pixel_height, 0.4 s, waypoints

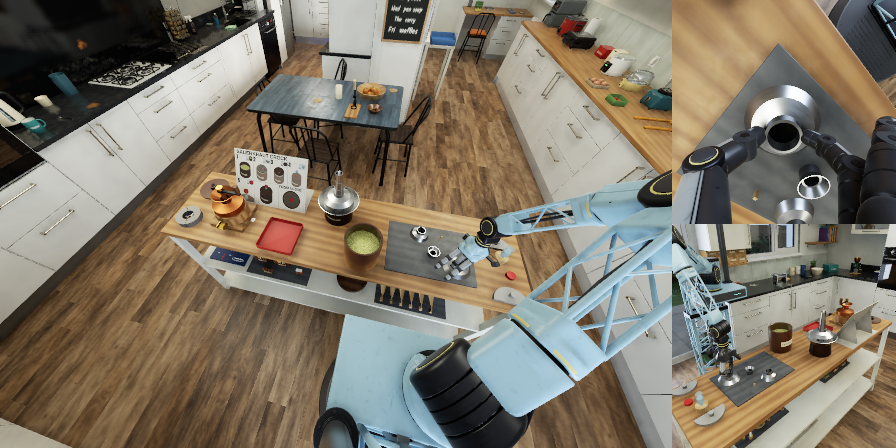R 576 936 472, -3 100 -1, -89 -4 -45, 45, tips 0 -36 176, 30 119 162, 0 32 178, -30 121 161. Base. Camera 994, 0 80 60, 100 0 0

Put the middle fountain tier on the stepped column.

R467255124500503500484t500520494i500488508m500470490r500488509 B500500500
